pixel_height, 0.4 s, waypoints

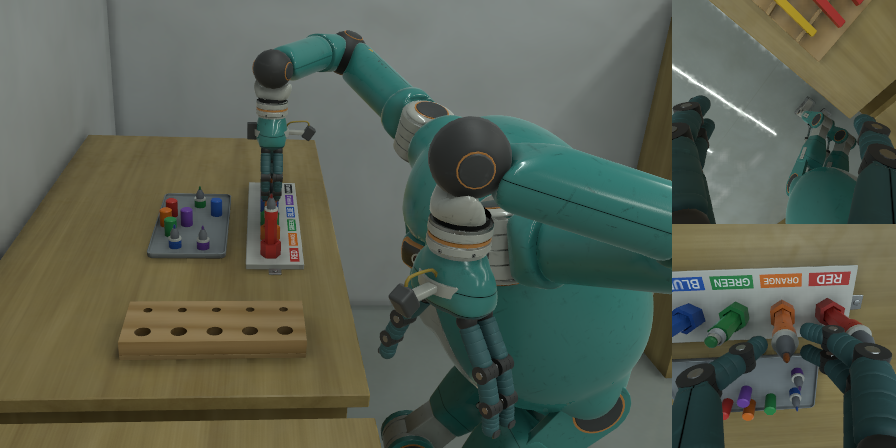R -100 534 1358, 0 100 -4, 11 -4 -99, 30, tips 0 -24 145, 12 23 146, -12 23 147. L 128 439 618, 0 100 0, -65 0 76, 126, tips 0 75 145, 12 -74 147, -12 -74 147. Base. Camera 653, 2 40 91, 100 -5 0

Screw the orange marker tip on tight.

R269188119501396499499t500500500i500500500m500500500 L439378215 B500500500
